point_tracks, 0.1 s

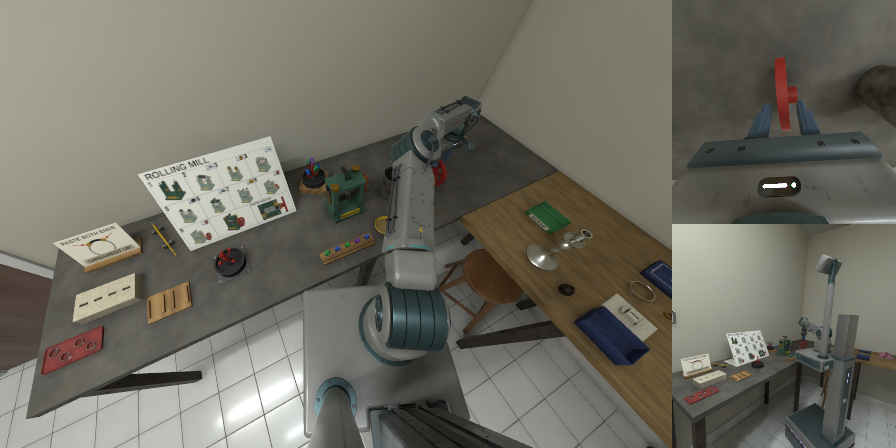R 429 -258 930, 0 52 85, -91 36 -22, 36. Base. Camera 1566, 0 -53 -85
0: (451.2, 136.2, 0.828)
1: (443.8, 158.9, 0.936)
2: (433.0, 162.9, 0.924)
base: (0.000, 0.000, 0.000)

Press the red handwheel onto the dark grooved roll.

0: (450.8, 136.9, 0.830)
1: (443.4, 159.4, 0.939)
2: (432.7, 163.4, 0.926)
